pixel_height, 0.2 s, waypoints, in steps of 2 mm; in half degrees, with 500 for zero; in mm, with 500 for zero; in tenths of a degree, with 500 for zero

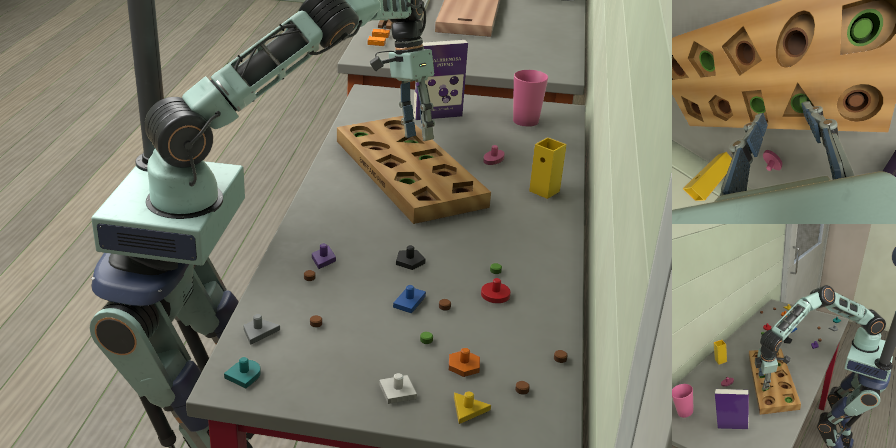R 195 971 2033, 14 96 -25, -47 29 83, 62. Base. Camera 1949, 0 52 86, 100 -1 0

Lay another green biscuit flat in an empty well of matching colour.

R417131486500500499500 B500500500
